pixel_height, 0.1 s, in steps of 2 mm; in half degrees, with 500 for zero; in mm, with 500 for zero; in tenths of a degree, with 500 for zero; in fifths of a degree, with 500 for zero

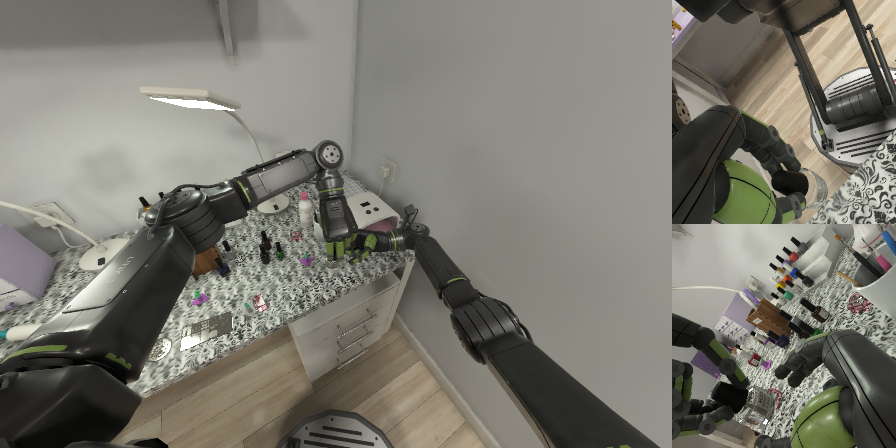R 20 463 385, -70 2 -71, -71 10 70, 54, tips 15 13 124, 23 81 125, 6 82 125, -10 40 66, -21 39 60. L -8 422 358, 3 100 -2, -24 3 97, 15, tips 15 -29 124, 24 -60 125, 6 -59 125, -10 -43 56, -22 -42 51. Base. Head 7 42. Camera 1330, 0 68 74, 100 0 0

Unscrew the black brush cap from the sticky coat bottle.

R343253434500500500501t500500500i500500500m500500500r500500500l500500501 L332251454500500500485t500481494i498509497m499513493r500501500l501501501 B500500500 E499500
